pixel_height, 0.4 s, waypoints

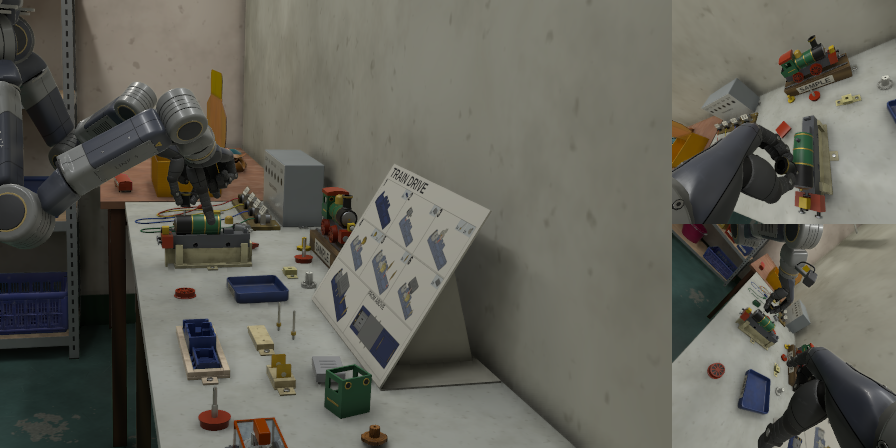R -207 316 1512, 25 94 22, -5 -21 98, 72, tips 15 -12 123, 15 106 124, 6 43 74, -10 40 67, -21 39 60. L -310 367 1810, 0 100 0, -70 0 -71, 13, tips 14 -33 124, 24 -61 125, 6 -60 125, -10 -43 56, -22 -42 51. Base. Camera 517, 1 22 98, 100 -5 0

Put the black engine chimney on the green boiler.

R213204201500500500499t500500500i500500500m500500500r500500500l500500500 L184202141500500500487t501494499i500503499m500503498r500500500l501501501 B500500500
